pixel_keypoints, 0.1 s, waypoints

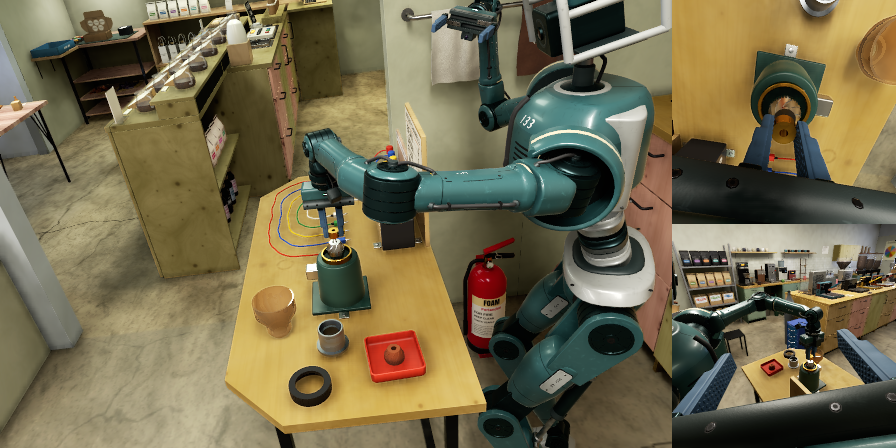R 299 -468 1259, -52 55 -66, -86 -35 38, 110. L -6 15 1170, 12 85 51, -99 10 7, 23. Base. Camera 798, -12 -85 -51

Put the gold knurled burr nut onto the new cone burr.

L490443503492513503501512504 B500500500
